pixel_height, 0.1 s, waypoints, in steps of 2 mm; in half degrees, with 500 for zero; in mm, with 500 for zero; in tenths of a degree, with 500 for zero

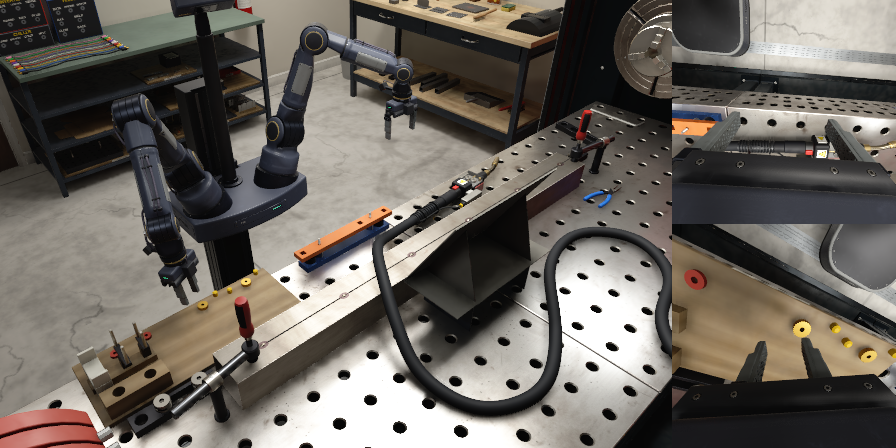R -433 1043 1108, 14 99 -5, 34 0 94, 44. L 210 889 1779, 0 100 0, 77 0 64, 110. Base. Camera 1988, -1 59 81, 100 2 0

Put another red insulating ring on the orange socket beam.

R172301473499512499496 L399130550500500500500 B500499500
